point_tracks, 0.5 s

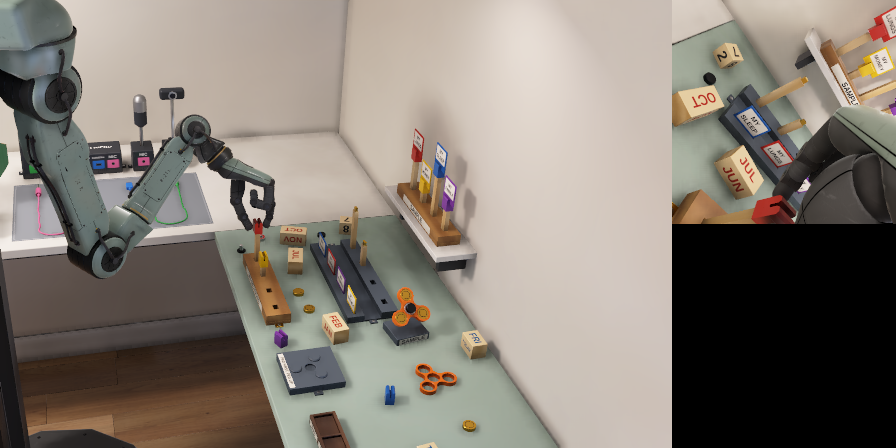R -183 -5 2054, 11 98 17, 97 -14 20, 12, tips 21 34 148, 23 76 150, 8 54 75, -13 52 68. Base. Camera 1945, 6 -86 -50
0: (250.6, 170.6, 2.033)
1: (250.3, 222.0, 2.051)
2: (263.8, 220.1, 2.057)
3: (0.021, 0.034, 0.148)
4: (0.023, 0.076, 0.150)
5: (0.008, 0.054, 0.075)
6: (-0.013, 0.052, 0.068)
base: (0.000, 0.000, 0.000)

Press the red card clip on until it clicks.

0: (251.5, 164.1, 2.015)
1: (251.8, 215.1, 2.043)
2: (262.7, 213.6, 2.048)
3: (0.020, 0.038, 0.148)
4: (0.021, 0.072, 0.150)
5: (0.007, 0.052, 0.089)
6: (-0.013, 0.048, 0.080)
